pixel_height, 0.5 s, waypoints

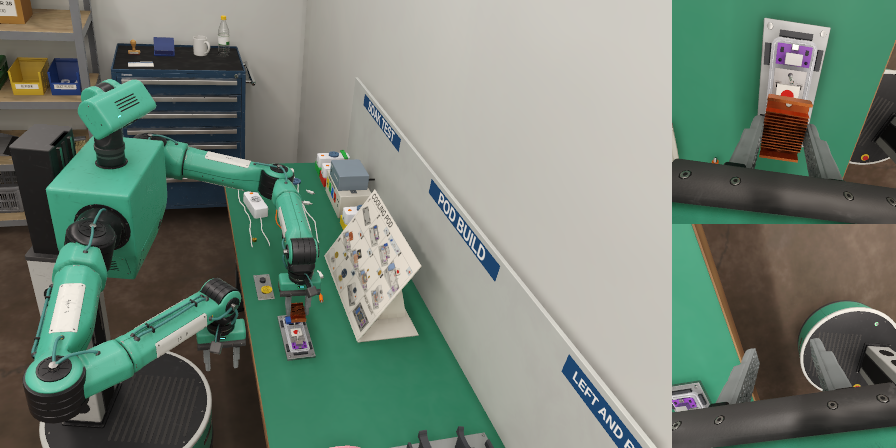R -179 1055 978, 1 100 0, -97 1 -23, 55. L -6 1080 1217, 0 100 1, -98 0 -19, 41. Base. Camera 1167, 5 54 84, 100 -10 0

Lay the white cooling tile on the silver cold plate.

R221362113500500501500 L296318072499496500494 B500500500
